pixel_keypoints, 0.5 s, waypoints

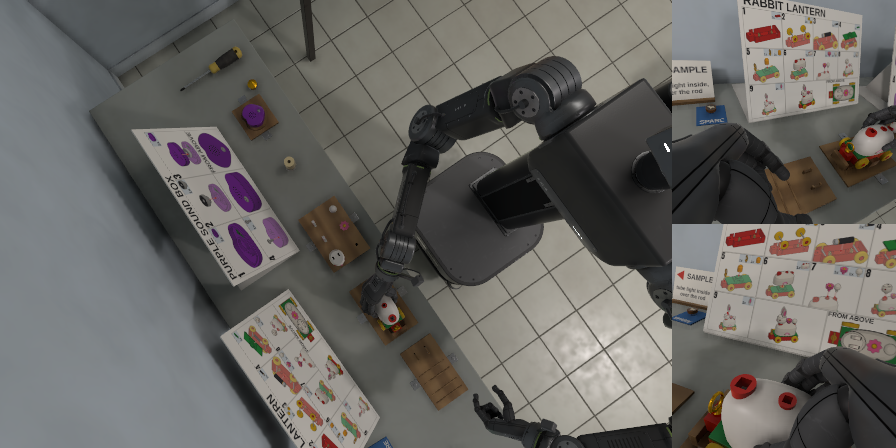R 125 212 1214, 32 55 77, -83 55 -6, 46, tips 14 10 104, 18 69 105, 3 69 105, -11 68 102, -23 63 92. L 352 399 1104, -21 -67 71, 88 -45 -16, 21, tips 13 -16 105, 13 -63 106, 5 -36 62, -9 -34 55, -18 -33 50. Base. Camera 2058, 1 -9 -100

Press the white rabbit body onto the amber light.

R536590500555613499539630500t500509499i499496500m500497500r500499501l500500500 L672829500t500500500i500501500m500500500l500500500 B500500500
